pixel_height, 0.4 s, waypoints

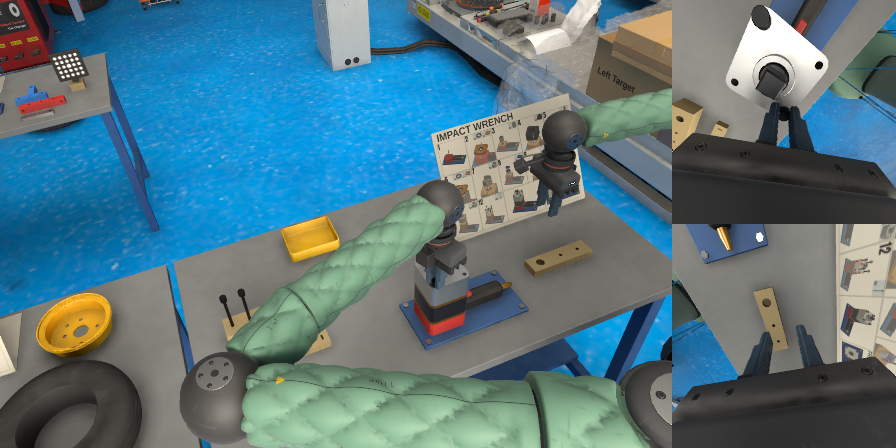R 426 865 973, 0 100 0, -35 0 94, 34. L 130 848 747, 0 100 1, 66 0 -75, 14. Camera 1035, -6 67 74, 100 9 0

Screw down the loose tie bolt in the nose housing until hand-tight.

R546205171501500500500 L434279190500603501492
